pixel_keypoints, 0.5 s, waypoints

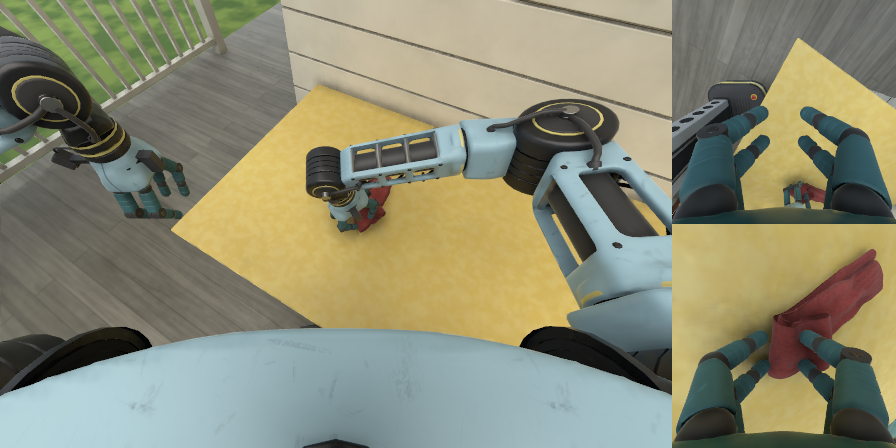R 55 -23 601, 33 28 90, 81 -57 -12, 32, tips 18 -24 131, 19 24 131, -19 24 131, -19 -24 131. L -307 -41 444, 0 46 89, 0 -89 46, 32, tips 18 25 131, 19 -24 131, -19 -24 131, -19 24 131. Base. Head 0 62. Camera 1344, 0 -47 -88

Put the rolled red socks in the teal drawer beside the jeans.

R507460509518490505529478506t500510500i500491500m500489500r500510500 L282396500338446503329486497t500499500i500500500m500500500r500500501 B500500500
